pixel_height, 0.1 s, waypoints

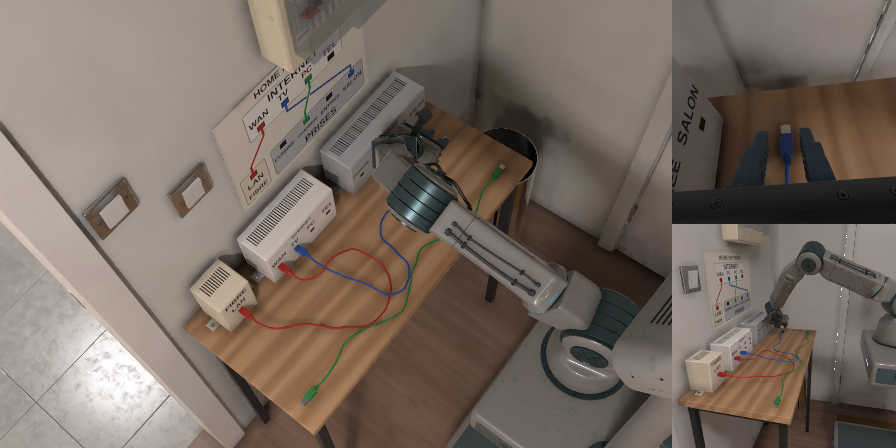R 88 1528 1054, 50 64 58, 76 0 -65, 30. Base. Camera 1574, -9 87 48, 100 10 0

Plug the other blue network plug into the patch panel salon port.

R436140035501495500500 B500500500
